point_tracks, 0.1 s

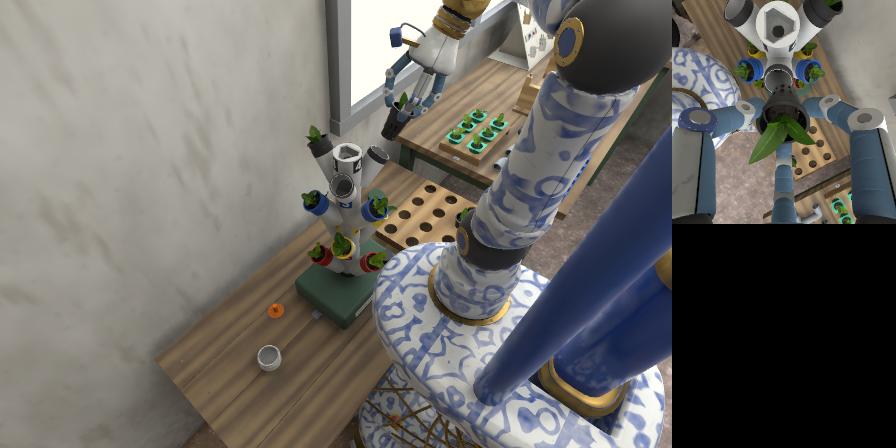R 129 -222 735, -39 69 61, 13 -61 78, 40, tips 0 -28 146, 24 14 146, -25 14 146. Base. Camera 980, -3 -64 -77
0: (436.0, 47.4, 0.662)
1: (402.0, 113.9, 0.712)
2: (401.8, 102.2, 0.759)
3: (0.000, -0.028, 0.146)
4: (0.024, 0.014, 0.146)
5: (-0.025, 0.014, 0.146)
base: (0.000, 0.000, 0.000)

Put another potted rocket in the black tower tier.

0: (434.8, 51.2, 0.662)
1: (400.4, 116.0, 0.715)
2: (400.5, 107.4, 0.751)
3: (0.000, -0.021, 0.143)
4: (0.015, 0.008, 0.143)
5: (-0.014, 0.009, 0.142)
